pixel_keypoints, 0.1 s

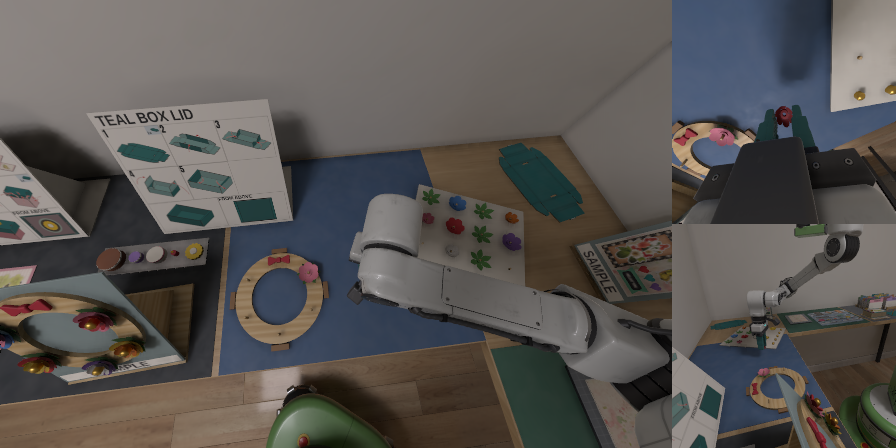R 77 96 510, 0 41 91, 95 29 -14, 24. Base. Head 29 66. Camera 574, 0 -41 -91

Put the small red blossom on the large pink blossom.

R511538499501558499515566500 B500500500
